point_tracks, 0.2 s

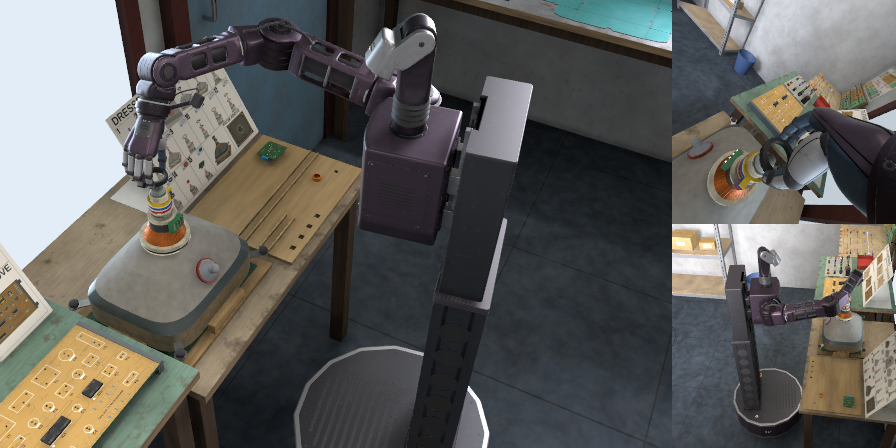R -352 -95 1524, -3 72 69, -29 66 -69, 43, tips 13 10 105, 18 65 106, 4 66 105, -11 59 101, -23 61 92. Base. Camera 2067, 3 -72 -70
0: (145.1, 124.2, 1.440)
1: (161.1, 164.1, 1.545)
2: (146.6, 184.1, 1.502)
3: (0.013, 0.010, 0.105)
4: (0.018, 0.065, 0.106)
5: (0.004, 0.066, 0.105)
6: (-0.011, 0.059, 0.101)
7: (-0.023, 0.061, 0.092)
base: (0.000, 0.000, 0.000)

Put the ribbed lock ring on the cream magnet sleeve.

0: (145.6, 124.3, 1.440)
1: (159.9, 166.4, 1.541)
2: (148.8, 181.8, 1.507)
3: (0.014, 0.022, 0.104)
4: (0.017, 0.057, 0.104)
5: (0.004, 0.064, 0.105)
